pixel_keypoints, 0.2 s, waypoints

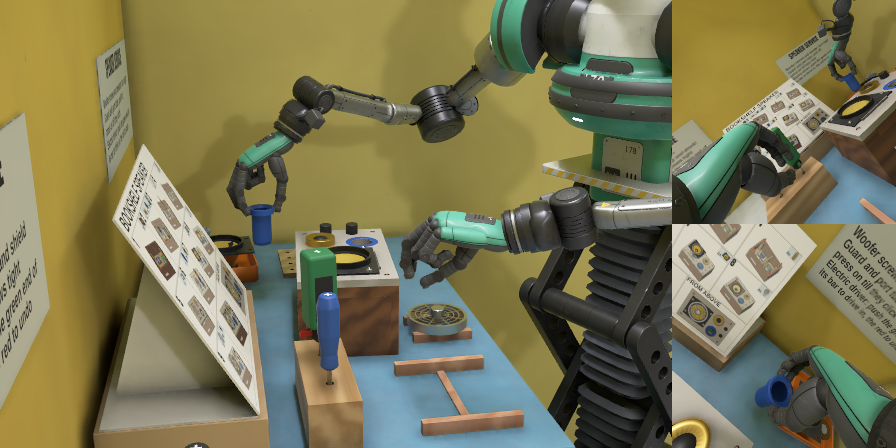R -137 -32 1474, 1 96 29, -97 8 -22, 41, tips 15 18 124, 24 73 126, 6 74 125, -10 42 56, -22 41 51. L 117 69 1132, -56 74 38, 79 61 -2, 10, tips 15 -34 125, 24 -60 126, 6 -59 126, -10 -40 66, -22 -39 60. Base. Camera 593, -2 -95 -30

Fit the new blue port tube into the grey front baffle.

R445351488459448489435452487t502515497i499492499m500494499r499501499l500500500 L636476500592583500573560500t500500500i500500500m500500500r500500500l500500500 B500500500
